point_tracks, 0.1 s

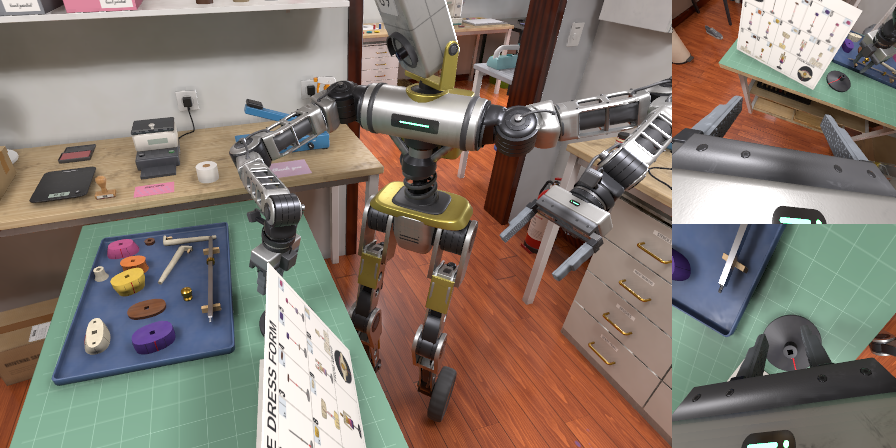R -148 130 959, -21 76 62, 53 -44 72, 46. L 345 51 750, -72 69 5, -43 -50 75, 110. Base. Camera 751, 0 -83 -56
0: (276.3, 242.1, 0.885)
1: (259.7, 289.1, 0.935)
2: (278.6, 273.2, 0.983)
10: (582.1, 204.2, 0.744)
11: (504.2, 232.6, 0.799)
12: (561.8, 273.5, 0.701)
base: (0.000, 0.000, 0.000)

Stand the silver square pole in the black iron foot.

0: (259.9, 235.0, 0.909)
1: (247.0, 281.7, 0.960)
2: (267.6, 269.2, 1.001)
10: (581.9, 204.3, 0.744)
11: (504.1, 232.6, 0.799)
12: (561.7, 273.5, 0.701)
